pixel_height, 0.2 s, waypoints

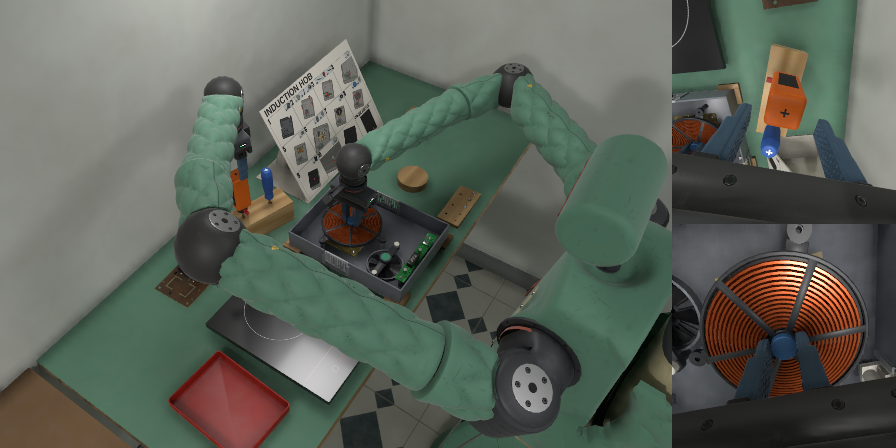R 48 1223 1099, 0 100 0, -83 0 56, 25. L -241 1036 1102, 0 100 0, -61 0 79, 64. Base. Camera 1289, 0 75 66, 100 0 0

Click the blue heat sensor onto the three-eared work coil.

R351218064500500500475 L234165253500500500499 B500500500
